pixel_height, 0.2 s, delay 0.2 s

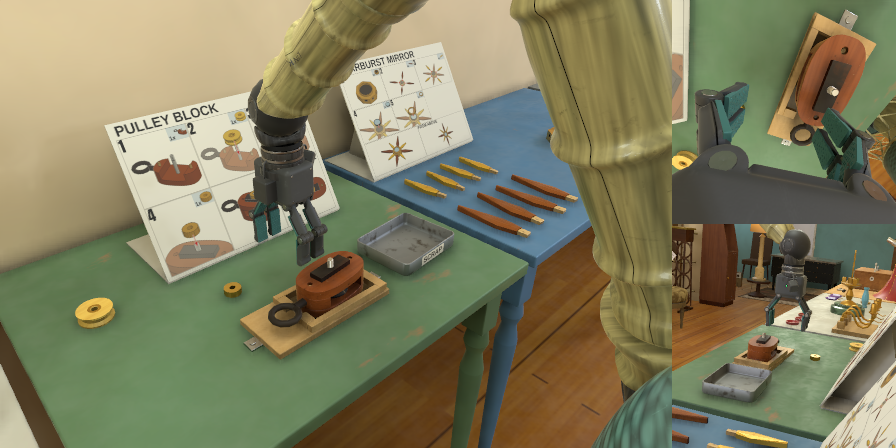R -83 454 727, 0 100 0, 72 0 -69, 92. Camera 569, -1 50 87, 100 1 0

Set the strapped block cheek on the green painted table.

R328261081500496499499
